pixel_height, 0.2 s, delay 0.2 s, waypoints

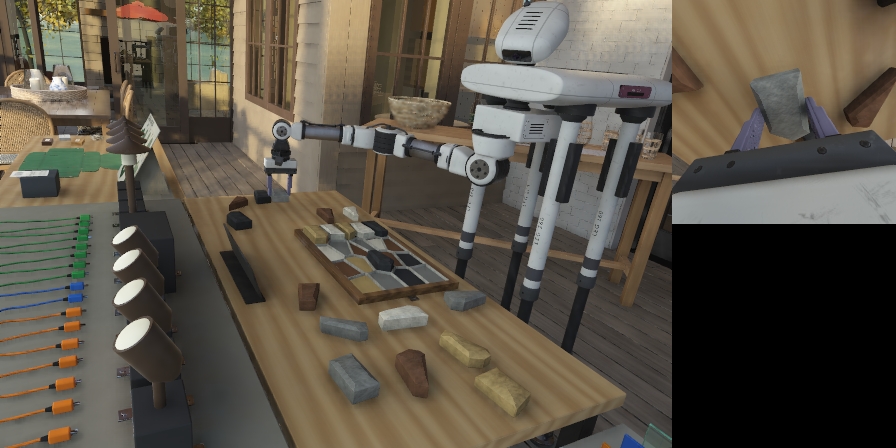R -166 494 1620, -1 100 0, -96 0 -26, 57. Base. Camera 564, 3 35 94, 100 -8 0

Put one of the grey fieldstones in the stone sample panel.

R298195098501501500489 B500500500
